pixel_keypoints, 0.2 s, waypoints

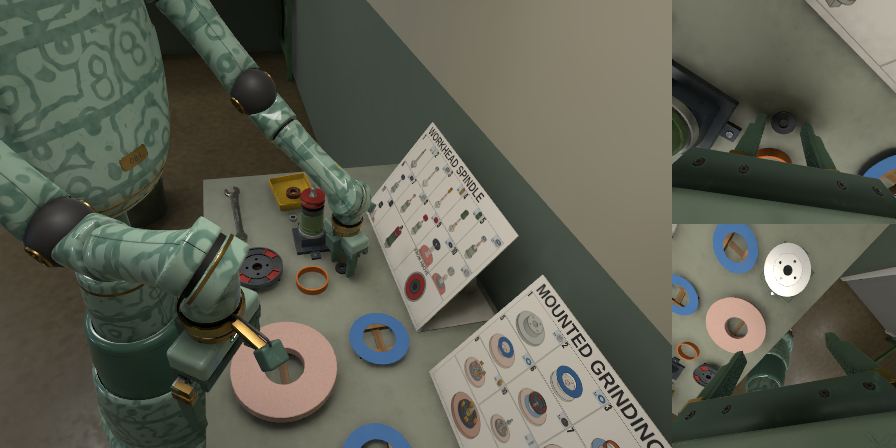R -139 194 571, -6 74 67, -39 60 -70, 110. L 16 97 1085, -6 74 67, 59 57 -57, 48. Base. Camera 811, 6 -74 -67

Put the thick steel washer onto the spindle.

R379642500 L509507504514574503497548503 B500500500
